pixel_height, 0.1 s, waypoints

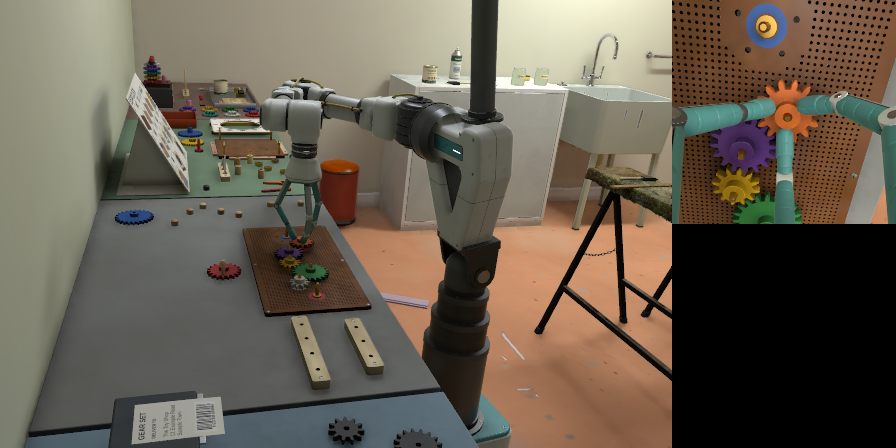R -51 585 1365, 0 100 0, 98 0 -18, 22, tips 0 -15 198, 16 10 199, -15 9 199. Base. Camera 625, 2 37 93, 100 -6 0

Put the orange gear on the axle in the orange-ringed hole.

R298223071500500500508t500495500i504502500m496502500 B500499500
